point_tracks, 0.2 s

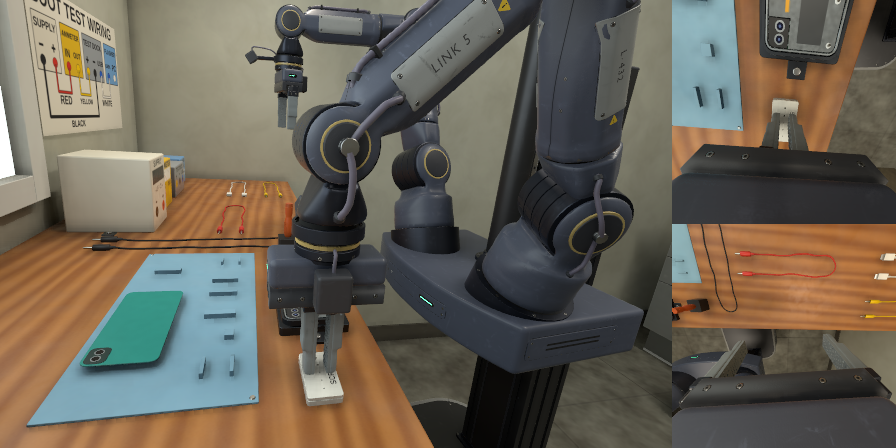R -123 -250 908, -7 96 27, -32 -28 90, 110. L -18 142 386, -7 96 27, 97 1 23, 11. Camera 1085, 7 -96 -27
0: (287.2, 70.8, 0.876)
1: (291.1, 123.4, 0.849)
2: (280.6, 121.8, 0.967)
10: (325.8, 250.8, 0.354)
11: (332.8, 356.3, 0.390)
12: (303.8, 358.6, 0.382)

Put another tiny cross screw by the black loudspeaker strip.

0: (287.2, 70.8, 0.876)
1: (291.0, 123.4, 0.850)
2: (280.6, 121.8, 0.967)
10: (325.3, 251.8, 0.353)
11: (330.3, 357.5, 0.389)
12: (305.8, 359.5, 0.382)
